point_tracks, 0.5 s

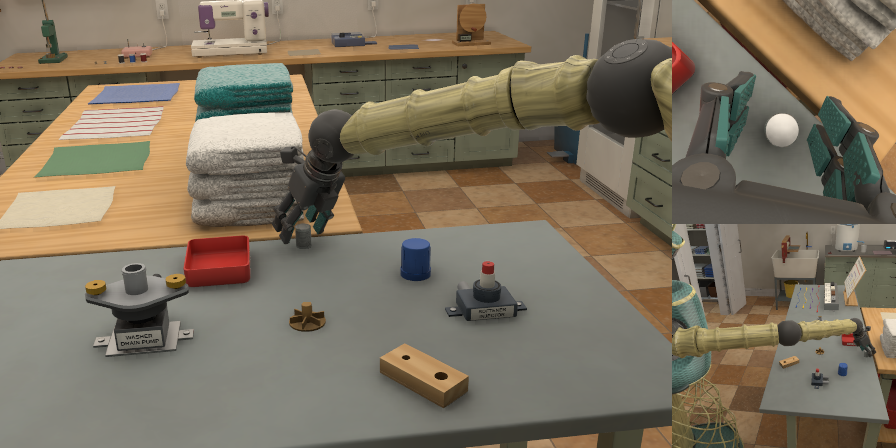R -69 0 1343, -29 62 73, 81 -24 53, 62. Base. Camera 563, -3 -92 -39
0: (315.7, 180.3, 1.256)
1: (279.5, 228.3, 1.321)
2: (316.6, 217.8, 1.365)
base: (0.000, 0.000, 0.000)

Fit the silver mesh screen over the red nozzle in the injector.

0: (316.1, 180.8, 1.256)
1: (288.7, 226.3, 1.332)
2: (308.7, 220.6, 1.355)
